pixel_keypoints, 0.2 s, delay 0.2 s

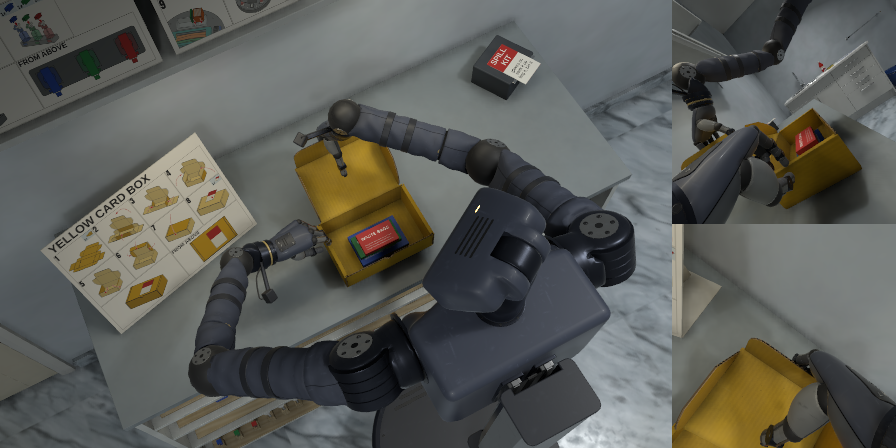R -3 -155 1759, 17 66 73, -40 -63 66, 86, tips 15 -4 125, 21 97 126, 4 97 126, -12 98 122, -27 96 106. L -32 53 1748, 56 10 82, -68 62 39, 1, tips 16 -37 122, 16 -62 125, 6 -44 70, -10 -41 61, -22 -40 56. Base. Camera 2530, -9 -41 -91

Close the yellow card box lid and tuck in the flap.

R496355473514432476496394473t500500500i500500500m500500500r500500500l500502499 L455528501484536500488531502t500500500i501505499m500500500r500500500l501499499 B500500500
